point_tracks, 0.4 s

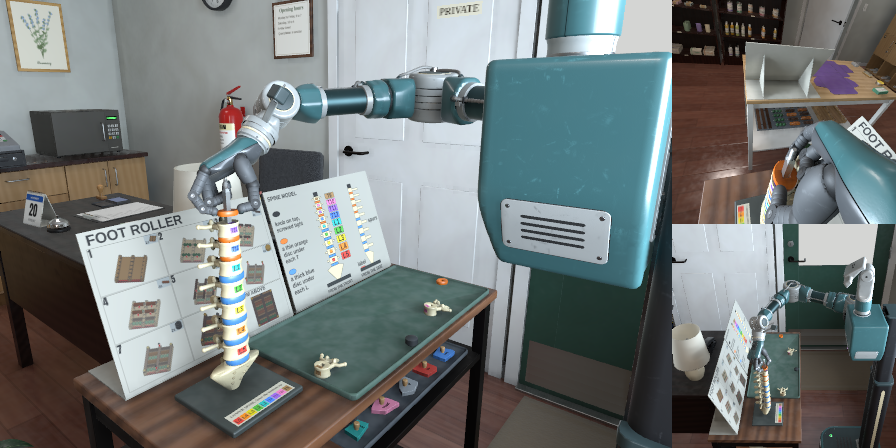R -170 -10 761, 15 98 -17, -94 8 -33, 16, tips 18 25 106, 17 69 108, 6 44 66, -10 42 58, -21 41 53. Base. Camera 522, -1 -96 -27
0: (219.4, 144.7, 0.781)
1: (238.8, 215.7, 0.766)
2: (215.7, 217.5, 0.755)
3: (0.018, 0.025, 0.106)
4: (0.017, 0.069, 0.108)
5: (0.006, 0.044, 0.066)
6: (-0.010, 0.042, 0.058)
7: (-0.021, 0.041, 0.053)
base: (0.000, 0.000, 0.000)

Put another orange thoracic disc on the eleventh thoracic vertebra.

0: (219.7, 149.7, 0.783)
1: (237.9, 220.8, 0.768)
2: (216.8, 222.4, 0.757)
3: (0.018, 0.026, 0.106)
4: (0.018, 0.065, 0.107)
5: (0.006, 0.044, 0.067)
6: (-0.010, 0.042, 0.059)
